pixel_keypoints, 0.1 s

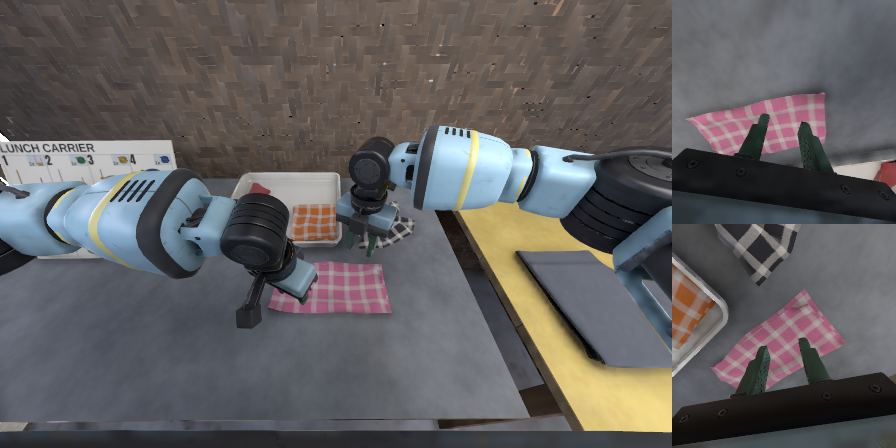R 56 53 516, -4 75 66, 89 33 -32, 38. L -85 135 442, 6 61 79, -89 -33 32, 39. Base. Head 0 46. Camera 1308, 0 -70 -72

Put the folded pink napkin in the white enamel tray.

R521469516504527506528537517 L451563497451594498478608510
